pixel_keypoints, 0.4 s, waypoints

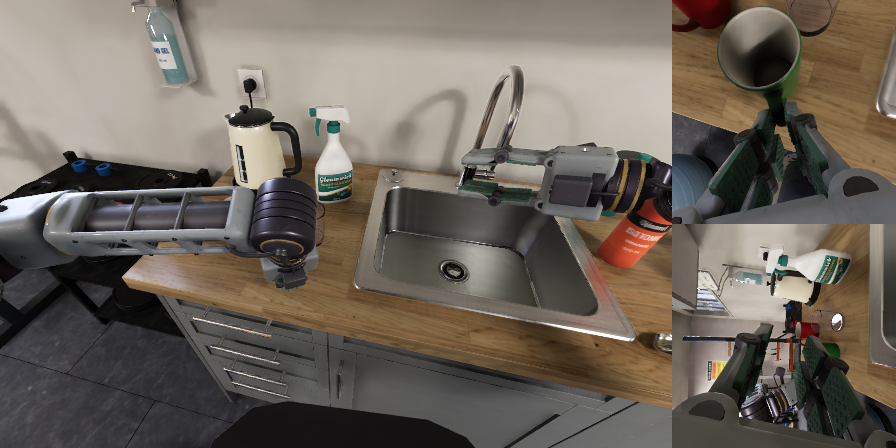R 212 -76 437, -81 -19 56, 8 90 43, 36. L -87 95 546, -12 44 89, 95 -22 24, 14. Camera 684, 0 -75 -66

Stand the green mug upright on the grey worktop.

R740435498641395500637449499 L451539498469568505436581491
